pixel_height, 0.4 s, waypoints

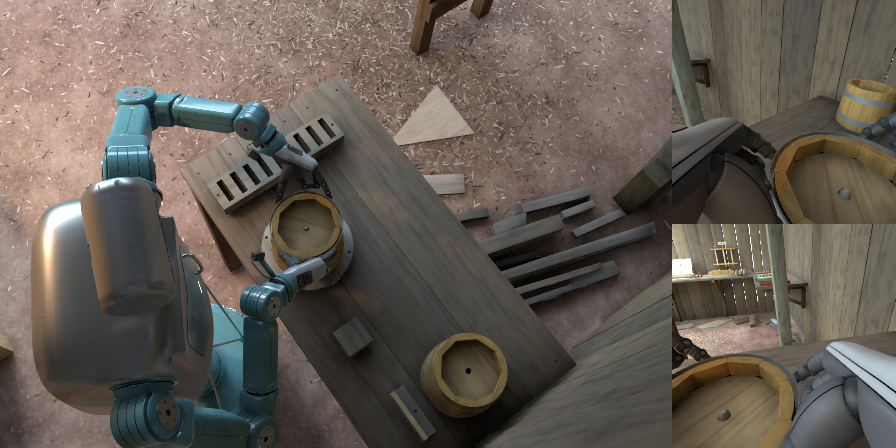R -38 1518 498, -6 73 68, 100 0 9, 75, tips 14 -14 122, 13 109 122, 6 44 75. L -49 1519 635, 8 71 -70, -99 0 -10, 74, tips 11 14 122, 14 -106 123, 6 -43 74. Base. Camera 1683, 2 94 35, 100 -2 0

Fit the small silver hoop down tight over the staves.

R306250146501500500485t515526505i507481506m500500500 L303205145498501500485t509492502i508516505m500500500 B500500500
